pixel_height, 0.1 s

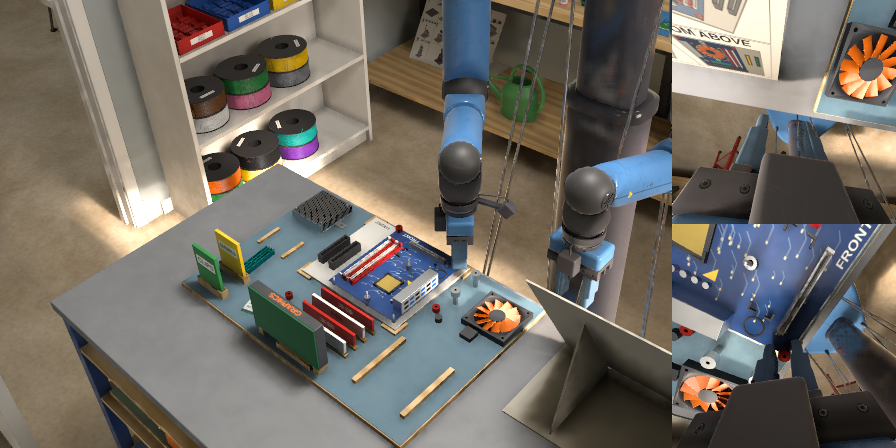R 145 1041 1164, 0 100 0, 9 0 100, 19. L 326 1004 1010, 0 100 1, -71 0 70, 38. Base. Camera 1088, -6 63 78, 100 9 0

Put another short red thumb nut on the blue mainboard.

R458257047500500500509 L574292085 B500500500
